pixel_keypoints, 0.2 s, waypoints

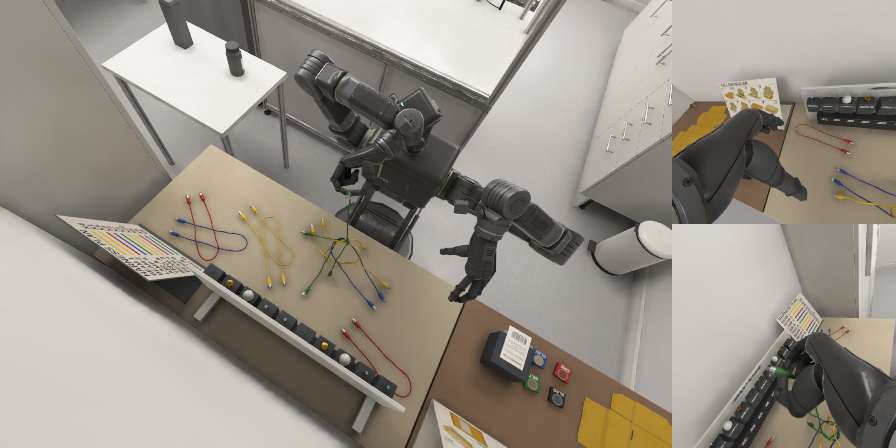R 28 -66 760, -23 97 6, -97 -23 6, 2, tips 17 34 106, 18 57 109, 6 45 63, -10 42 56, -22 42 51. L 277 122 770, -36 42 83, -7 -90 43, 96, tips 15 12 123, 21 -106 124, 4 -106 125, -13 -107 122, -28 -104 102. Base. Camera 1105, 9 -44 -89

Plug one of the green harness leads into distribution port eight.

R521364449520444442513443440t502518489i504481486m500500500r500500500l500500500 L648547500606540500617608500
